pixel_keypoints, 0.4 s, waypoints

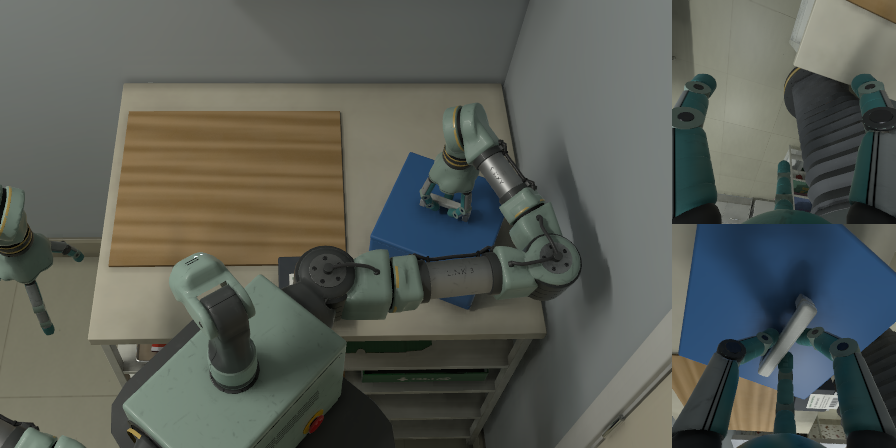R 218 -42 1640, -4 53 85, -39 77 -50, 21, tips 0 -15 150, 17 12 148, -17 12 148. L -509 108 1423, -3 54 84, 65 -63 43, 142, tips 0 82 147, 71 -41 147, -71 -41 147. Base. Camera 2362, 4 -54 -84

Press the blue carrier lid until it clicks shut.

R618414500611459498606475502t500520488i503492497m495492497 L186539500 B500500500
